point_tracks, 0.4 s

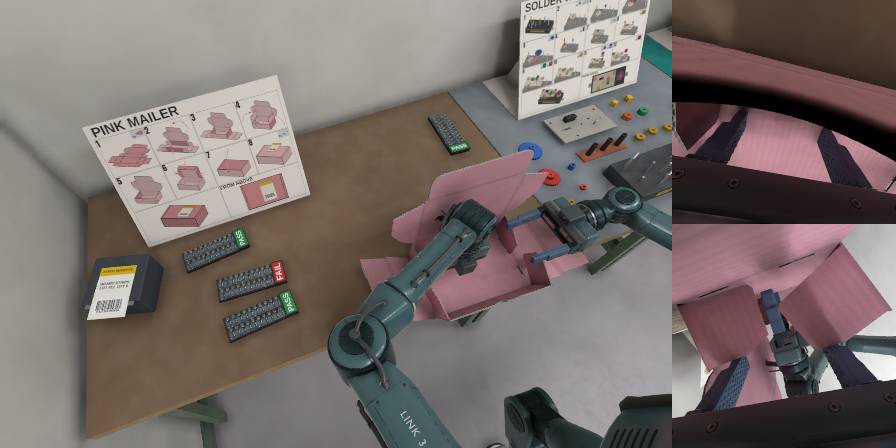R 397 35 770, -93 36 2, 28 75 -60, 81. L 249 106 814, 5 54 84, 95 -29 13, 79. Base. Camera 1572, -5 -53 -85
0: (577.2, 219.4, 0.767)
1: (509.7, 221.7, 0.800)
2: (537.9, 259.3, 0.739)
10: (459.5, 244.3, 0.713)
11: (466.9, 263.7, 0.820)
12: (426.3, 277.3, 0.808)
base: (0.000, 0.000, 0.000)

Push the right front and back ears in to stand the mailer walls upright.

0: (570.2, 218.1, 0.784)
1: (508.0, 224.7, 0.807)
2: (527.9, 254.1, 0.769)
10: (457.6, 247.1, 0.724)
11: (465.3, 266.5, 0.831)
12: (425.0, 280.0, 0.818)
